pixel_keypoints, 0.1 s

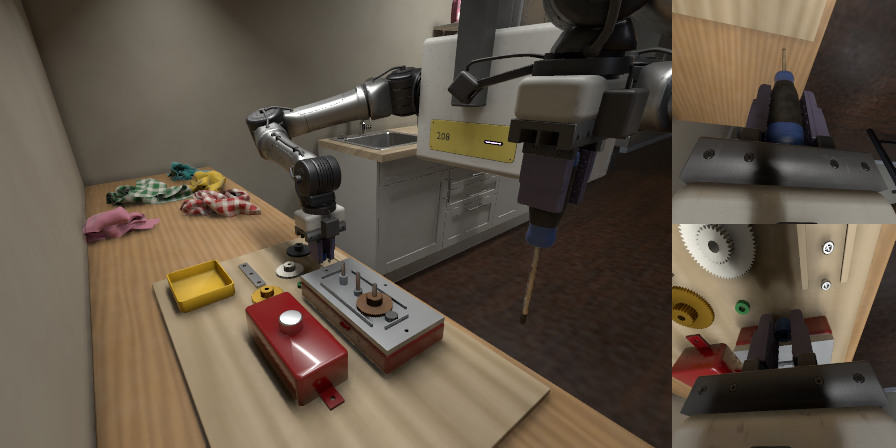R -30 64 742, 4 92 40, 82 -26 51, 17. L 209 -32 332, 3 92 40, 82 -25 51, 29. Base. Camera 427, -3 -92 -40

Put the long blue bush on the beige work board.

R483487519482563524489559512 L744244499718447478708453522 B500500500
